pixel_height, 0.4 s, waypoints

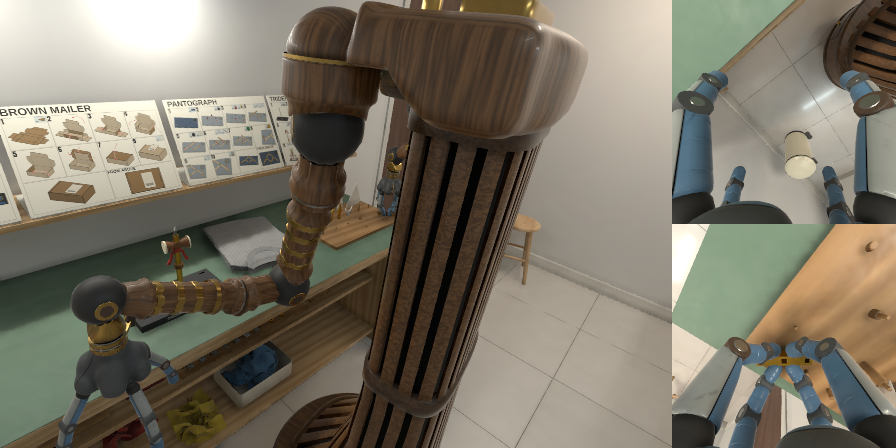R 321 747 1683, 0 100 0, -66 0 75, 20, tips 0 -20 178, 19 -2 177, -2 19 177, -20 2 178. L -360 723 518, 0 100 0, 56 0 83, 195, tips 0 110 179, 110 0 179, 0 -110 179, -110 0 179. Base. Camera 791, 4 45 89, 100 -10 0

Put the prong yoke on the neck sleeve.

R378204097500492500485t500510495i487507493m506487493r515492492 L123411068500500500500 B500500500
